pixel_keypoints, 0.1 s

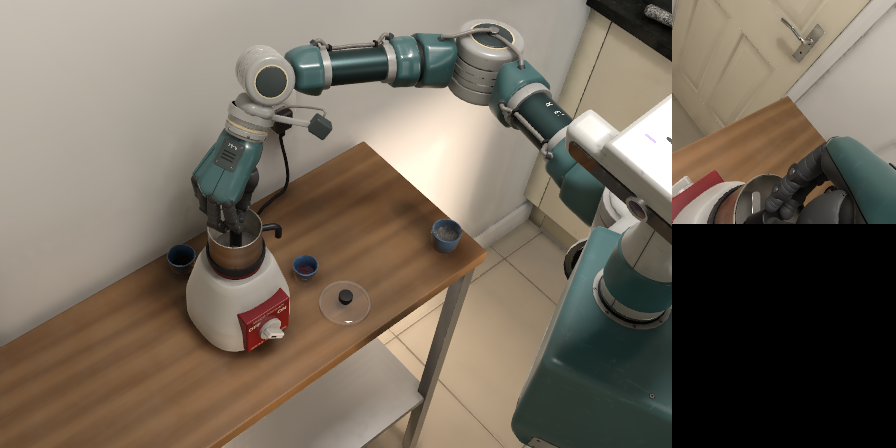R -147 -5 1236, -6 62 78, -51 66 -56, 3, tips 15 37 125, 24 54 126, 6 56 126, -10 41 66, -21 39 60. Base. Camera 2074, 6 -62 -78

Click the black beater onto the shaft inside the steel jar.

R396417505403492504395505506t500505500i500497500m500494500r500500500l500500500 B500500500
